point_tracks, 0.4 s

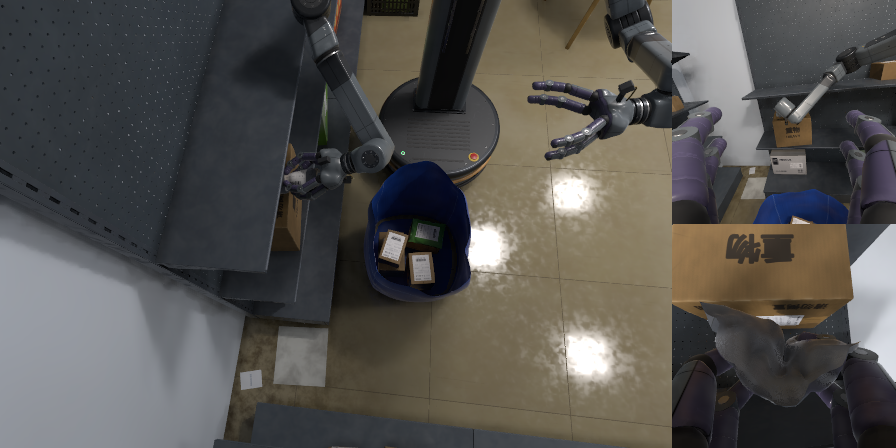R -128 -129 1202, -87 20 46, 2 93 -35, 41, tips 23 -32 177, 22 27 177, -22 18 175, -22 -18 175. L 490 -243 955, -99 7 13, 0 -88 48, 151, tips 22 88 176, 22 -88 176, -22 -88 176, -22 88 176. Camera 2003, -7 -35 -94
0: (326.3, 168.7, 1.147)
1: (291.6, 170.1, 1.213)
2: (291.3, 188.5, 1.192)
3: (0.023, -0.032, 0.177)
4: (0.022, 0.027, 0.177)
5: (-0.022, 0.018, 0.175)
6: (-0.022, -0.018, 0.175)
10: (599.6, 113.7, 0.940)
11: (536.0, 92.3, 0.996)
12: (554.0, 147.7, 0.913)
13: (0.022, 0.088, 0.176)
14: (0.022, -0.088, 0.176)
15: (-0.022, -0.088, 0.176)
16: (-0.022, 0.088, 0.176)

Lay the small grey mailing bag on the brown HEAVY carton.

0: (298.6, 173.7, 1.172)
1: (266.0, 174.7, 1.234)
2: (264.4, 186.8, 1.221)
3: (0.022, -0.025, 0.175)
4: (0.022, 0.016, 0.174)
5: (-0.022, 0.014, 0.174)
6: (-0.022, -0.014, 0.174)
10: (599.7, 113.7, 0.939)
11: (536.1, 92.3, 0.996)
12: (554.0, 147.6, 0.913)
